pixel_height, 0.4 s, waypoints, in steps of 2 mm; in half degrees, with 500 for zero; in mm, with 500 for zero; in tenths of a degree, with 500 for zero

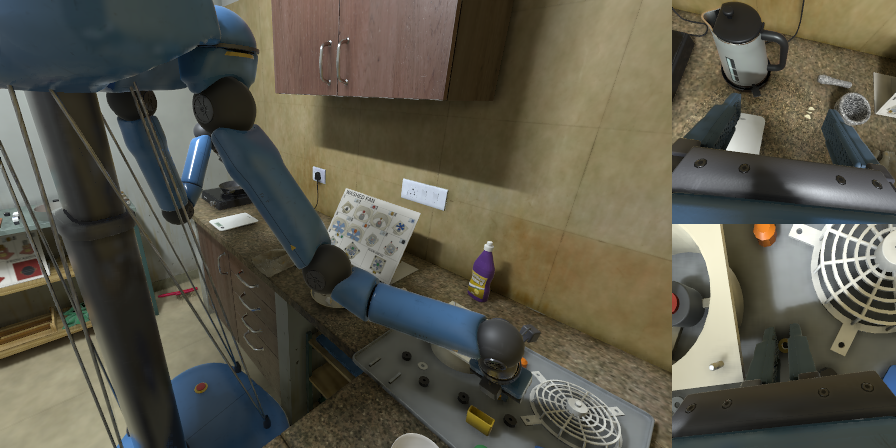R 359 562 470, 38 86 33, 66 0 -75, 15. L -371 306 1318, 53 71 47, 67 0 -75, 94. Base. Camera 1326, 1 39 92, 100 -3 0

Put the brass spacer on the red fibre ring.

R504359417500503500498 L246167510 B500500500
